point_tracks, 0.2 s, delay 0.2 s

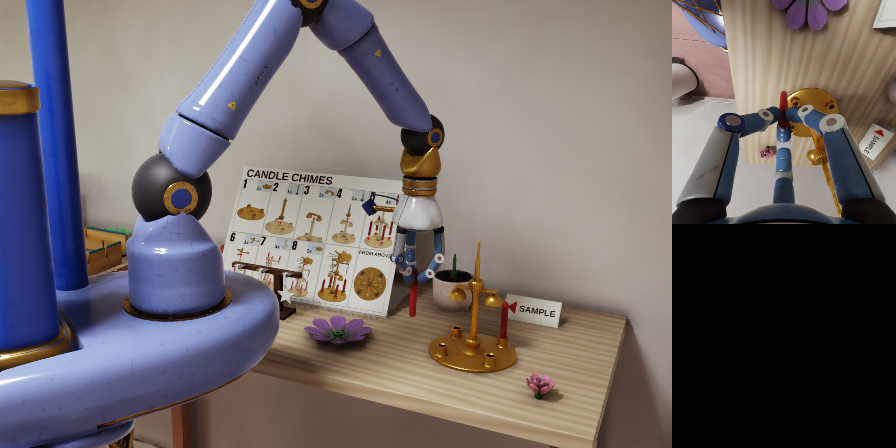R 141 91 1296, -2 96 26, 78 -15 61, 8, tips 0 -12 146, 10 5 146, -10 6 146. Base. Camera 598, 1 -96 -27
0: (417.4, 208.7, 1.264)
1: (408.4, 275.3, 1.287)
2: (419.3, 272.4, 1.304)
3: (0.000, -0.012, 0.146)
4: (0.010, 0.005, 0.146)
5: (-0.010, 0.006, 0.146)
base: (0.000, 0.000, 0.000)

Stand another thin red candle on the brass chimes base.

0: (466.0, 218.2, 1.248)
1: (460.8, 285.8, 1.270)
2: (463.4, 282.3, 1.288)
3: (0.000, -0.005, 0.143)
4: (0.001, 0.000, 0.140)
5: (-0.001, 0.000, 0.140)
